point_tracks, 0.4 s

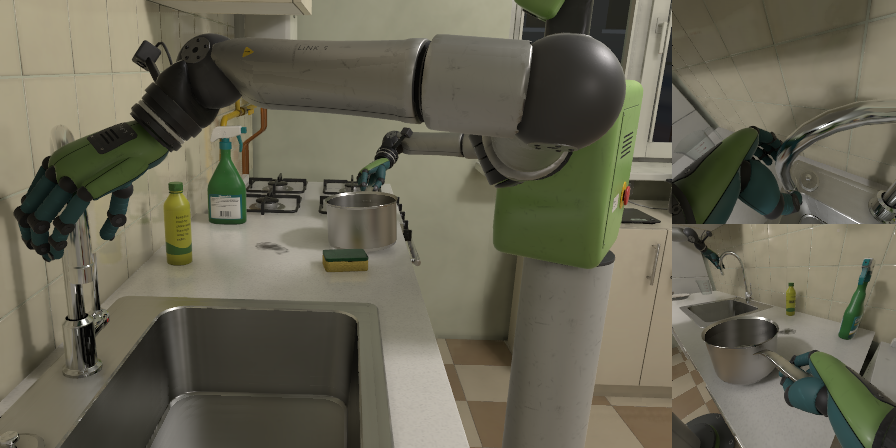R 115 -70 1588, 15 92 -36, -91 -1 -41, 0, tips 26 78 96, 24 85 126, 6 40 64, -10 38 58, -21 38 55. L -273 9 599, -34 83 45, 70 -10 71, 53, tips 15 -13 124, 21 -81 125, 4 -81 125, -13 -81 121, -28 -82 109. Camera 435, 2 -96 -27
0: (368.8, 159.6, 1.631)
1: (379.4, 197.8, 1.592)
2: (373.1, 197.6, 1.584)
3: (0.026, 0.078, 0.096)
4: (0.024, 0.085, 0.126)
5: (0.006, 0.040, 0.064)
6: (-0.010, 0.038, 0.058)
7: (-0.021, 0.038, 0.055)
10: (91.7, 128.3, 0.545)
11: (109.1, 228.0, 0.625)
12: (37.6, 235.4, 0.573)
13: (0.015, -0.013, 0.124)
14: (0.021, -0.081, 0.125)
15: (0.004, -0.081, 0.125)
16: (-0.013, -0.081, 0.121)
17: (-0.028, -0.082, 0.109)

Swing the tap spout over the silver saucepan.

0: (369.1, 159.4, 1.633)
1: (379.4, 197.1, 1.591)
2: (373.1, 196.8, 1.582)
3: (0.030, 0.093, 0.072)
4: (0.022, 0.074, 0.127)
5: (0.006, 0.040, 0.065)
6: (-0.009, 0.037, 0.059)
10: (91.8, 128.3, 0.545)
11: (103.1, 228.7, 0.620)
12: (44.7, 234.7, 0.578)
13: (0.015, -0.019, 0.124)
14: (0.021, -0.073, 0.125)
15: (0.004, -0.073, 0.125)
16: (-0.013, -0.073, 0.121)
17: (-0.027, -0.075, 0.109)
